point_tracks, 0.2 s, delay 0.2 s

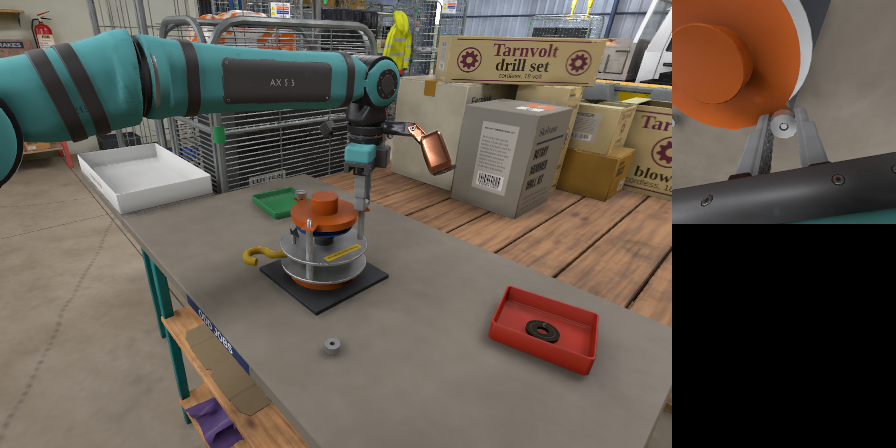R 52 -44 765, -2 90 44, 33 -41 85, 23. Base. Camera 454, 2 -90 -43
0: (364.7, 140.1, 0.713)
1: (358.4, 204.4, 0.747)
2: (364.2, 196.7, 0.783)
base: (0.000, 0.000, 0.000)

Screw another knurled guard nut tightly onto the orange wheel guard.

0: (364.5, 140.1, 0.713)
1: (353.5, 201.4, 0.760)
2: (368.6, 199.6, 0.771)
